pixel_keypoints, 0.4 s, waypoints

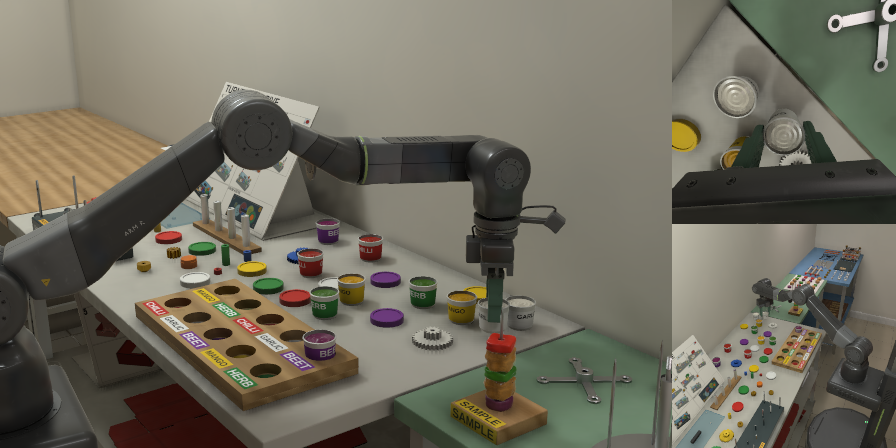R 245 129 1438, 2 95 31, -11 31 -94, 47. Base. Camera 629, -2 -95 -31

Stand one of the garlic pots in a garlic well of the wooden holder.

R621460492618561491621583493 B500500500
